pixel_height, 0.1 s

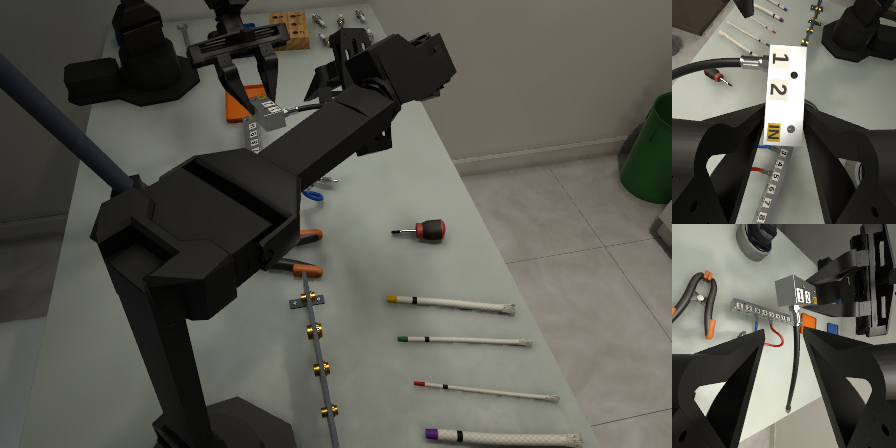R -27 406 550, -61 64 46, -24 -70 67, 35. L -114 438 609, 33 71 -62, -88 -1 -48, 30. Camera 672, 0 76 65, 100 0 0

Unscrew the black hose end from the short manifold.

R314109264500498498501 L260104234500500500496
